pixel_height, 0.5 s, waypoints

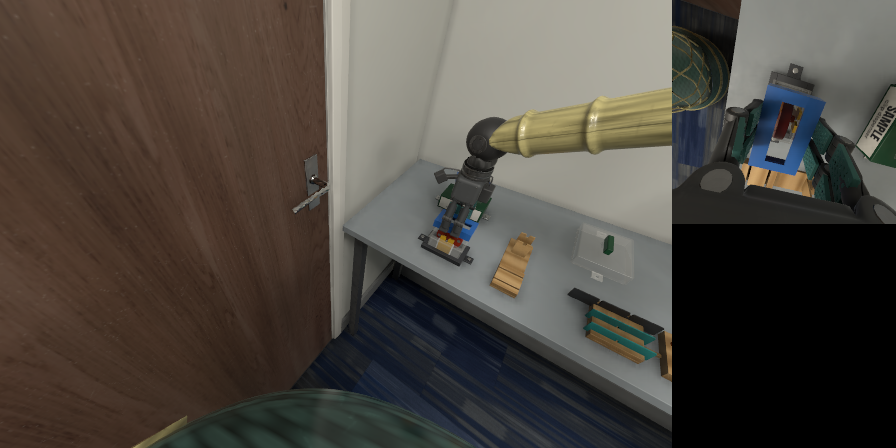R 318 475 520, 0 100 0, 63 0 78, 58. Camera 582, 0 68 73, 100 0 0

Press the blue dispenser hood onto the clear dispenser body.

R452225090500500500490
